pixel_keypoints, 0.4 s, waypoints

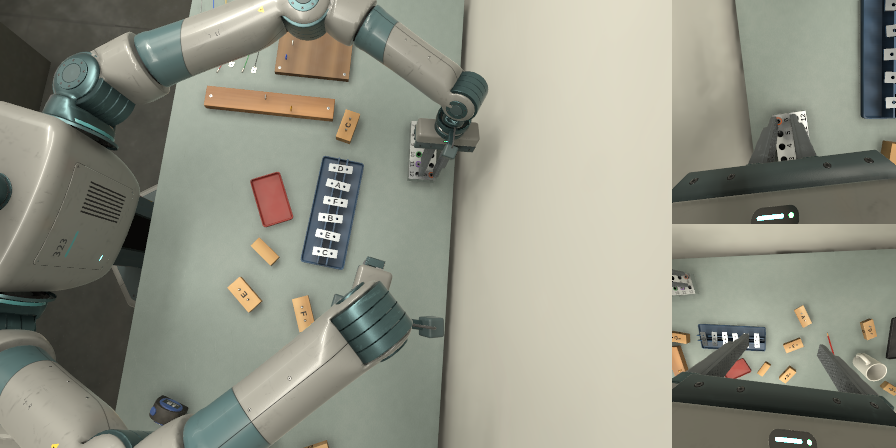R 35 148 680, -1 16 99, -29 94 -16, 128. L 231 -133 969, -4 41 91, -100 -8 -1, 24. Base. Camera 1779, 1 -16 -99

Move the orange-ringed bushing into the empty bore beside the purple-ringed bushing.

R524631500530564500507688500 L609384510587425509604427509 B500500500
